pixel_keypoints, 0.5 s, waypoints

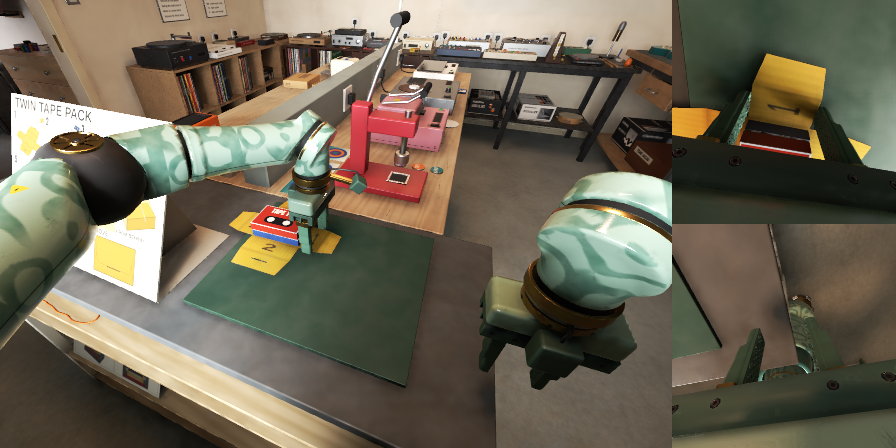R 209 170 346, 2 78 62, 93 21 -30, 45. L -43 24 609, 0 78 63, -36 59 -73, 69. Base. Camera 424, 0 -78 -63

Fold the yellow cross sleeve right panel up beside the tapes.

R642572630605632640633698565 L485440506483533505490495504 B500500500
